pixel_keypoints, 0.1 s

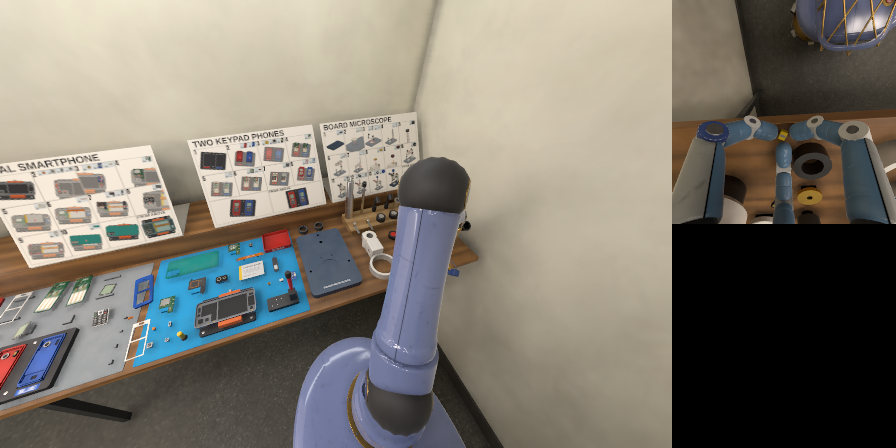R 310 163 772, 1 73 68, -97 -17 19, 16, tips 0 -16 133, 14 8 133, -14 8 132. Base. Camera 648, 0 -72 -69

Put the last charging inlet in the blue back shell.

R598535499593570501585567498t500503500i497499500m502499500
